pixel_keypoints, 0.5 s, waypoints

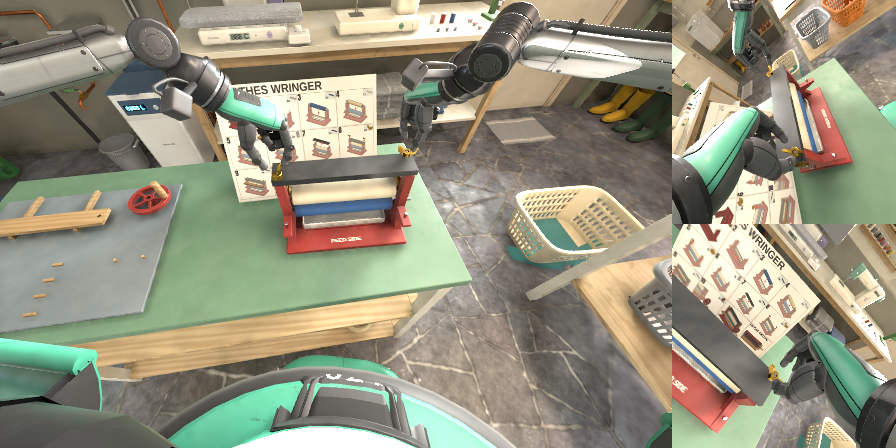R 153 -175 498, 2 58 81, -32 -77 56, 12, tips 15 28 124, 15 66 125, 6 44 74, -10 40 66, -22 39 59. L -119 -119 461, 0 58 81, -95 26 -18, 13, tips 15 -27 124, 15 -66 125, 6 -43 74, -10 -40 66, -21 -39 60. Base. Head 6 50. Camera 548, -1 -58 -82

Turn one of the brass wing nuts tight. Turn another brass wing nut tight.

R589279500579374516566371489t500500500i500500500m500500500r500500500l500500500 L421312501435413492441399511t500499500i500501500m500500500r500500500l500500499 B500500500
